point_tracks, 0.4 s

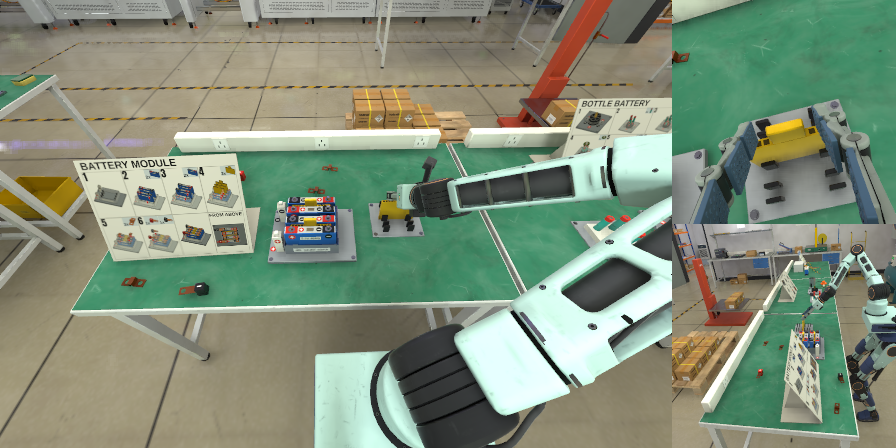R 203 -88 787, -1 -13 99, 100 -2 0, 60. Base. Camera 1488, 0 -62 -78
0: (413.5, 195.1, 0.668)
1: (388.3, 194.7, 0.786)
2: (414.4, 194.1, 0.787)
base: (0.000, 0.000, 0.000)

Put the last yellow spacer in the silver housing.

0: (413.2, 195.2, 0.667)
1: (393.7, 194.6, 0.786)
2: (408.7, 194.3, 0.787)
